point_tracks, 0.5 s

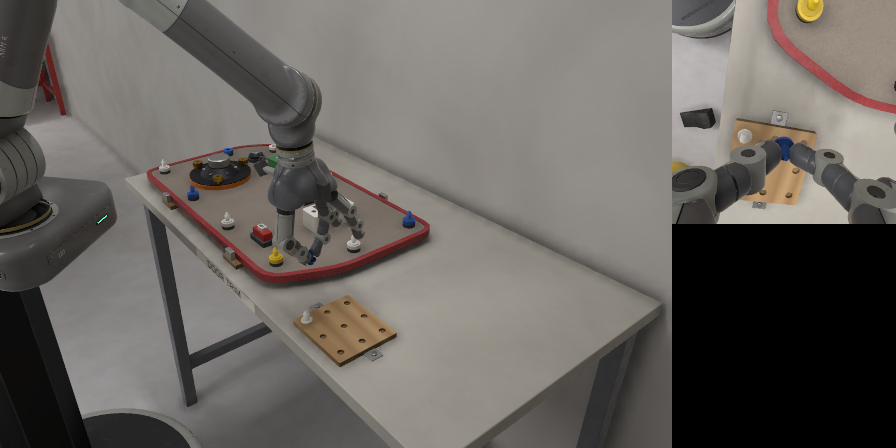R -47 44 1012, 9 83 54, 68 -45 57, 5, tips 0 -14 176, 30 99 174, 0 14 178, -30 95 176. Base. Camera 1516, -2 -87 -48
0: (299.9, 188.8, 0.947)
1: (303.2, 251.4, 1.005)
2: (313.4, 244.7, 1.020)
3: (0.000, -0.014, 0.176)
4: (0.030, 0.099, 0.174)
5: (0.000, 0.014, 0.178)
6: (-0.030, 0.095, 0.176)
base: (0.000, 0.000, 0.000)

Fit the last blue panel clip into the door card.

0: (279.1, 161.1, 1.049)
1: (283.9, 218.7, 1.109)
2: (291.4, 214.2, 1.121)
3: (0.000, -0.004, 0.171)
4: (0.030, 0.096, 0.176)
5: (0.000, -0.001, 0.171)
6: (-0.030, 0.094, 0.176)
